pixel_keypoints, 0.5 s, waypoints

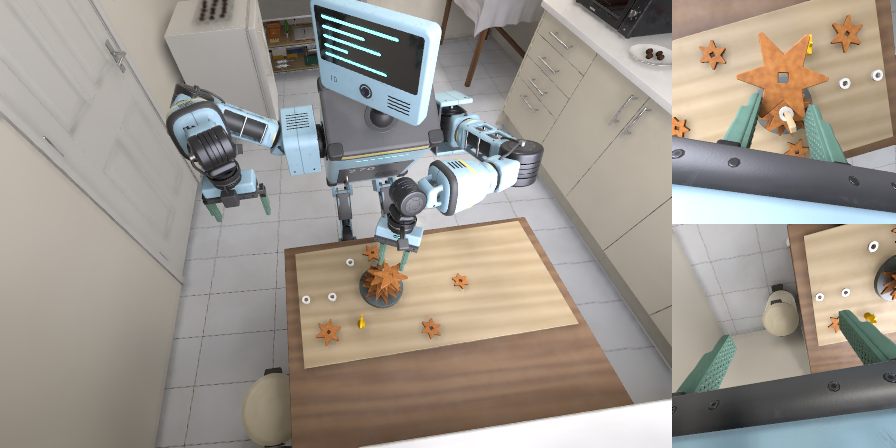R -230 -28 787, 5 57 82, 99 -15 4, 110. L 149 104 854, -7 80 59, -94 -26 24, 46. Base. Camera 1769, -5 -57 -82

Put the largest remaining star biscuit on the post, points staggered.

R391432500 L550477551536530538557531551
